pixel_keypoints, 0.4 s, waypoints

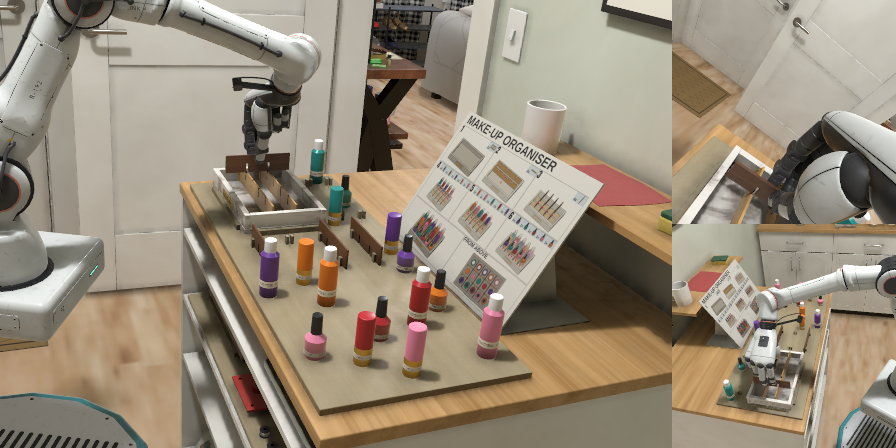R -173 -158 1710, -11 87 47, -36 -48 80, 0, tips 21 56 176, 33 77 178, 9 77 178, -14 60 80, -31 60 72. Camera 668, 8 -91 -40

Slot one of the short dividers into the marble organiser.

R426329505423408505421402505t501509498i499497499m499496498r500500500l501500500
